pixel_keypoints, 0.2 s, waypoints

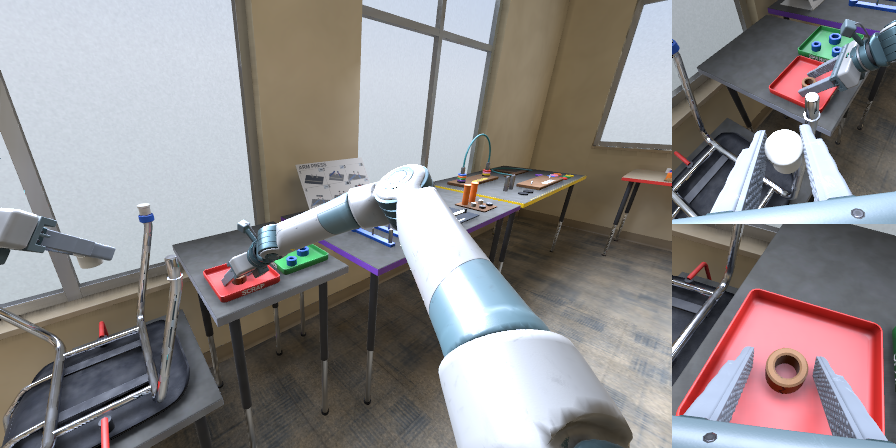R -299 159 860, -57 44 69, 65 -27 71, 67. L -435 50 511, 16 31 94, 98 7 -19, 36. Base. Camera 477, 0 -93 -36

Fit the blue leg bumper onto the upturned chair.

R420535471391566472417550474 L179512500264541507255538493 B500500500
